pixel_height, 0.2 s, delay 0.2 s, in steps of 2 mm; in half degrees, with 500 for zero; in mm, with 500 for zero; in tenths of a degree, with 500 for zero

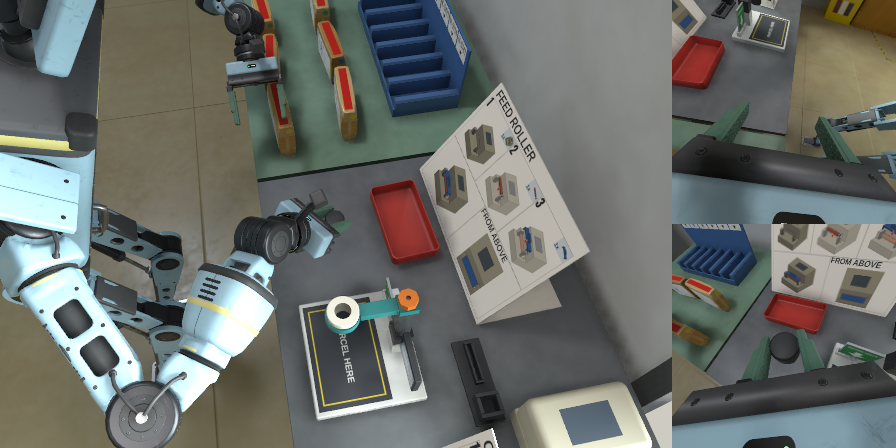R -11 896 564, 56 60 57, 72 -1 -69, 36. L -180 925 854, 15 58 -80, -99 1 -17, 93. Base. Camera 1875, -1 85 52, 100 1 0

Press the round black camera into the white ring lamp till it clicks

R339240517500514500491
